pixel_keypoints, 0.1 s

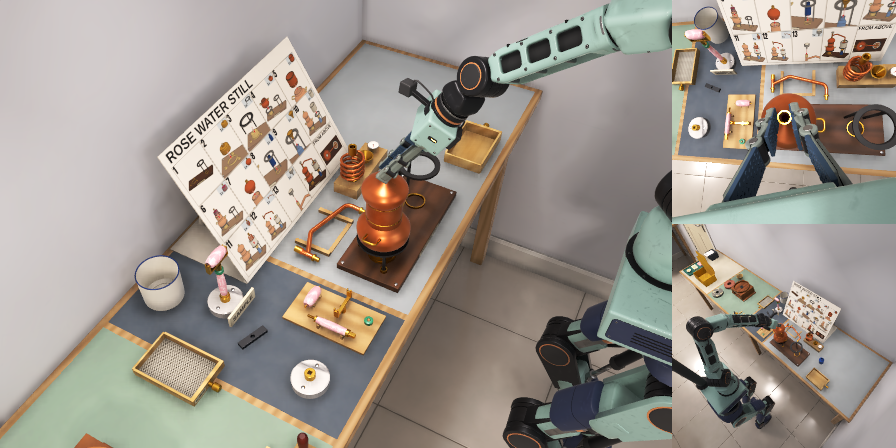R 102 -108 1316, -51 48 71, 23 -72 65, 19. Base. Camera 1167, -1 -68 -74

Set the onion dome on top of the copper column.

R588364501548438491555397511
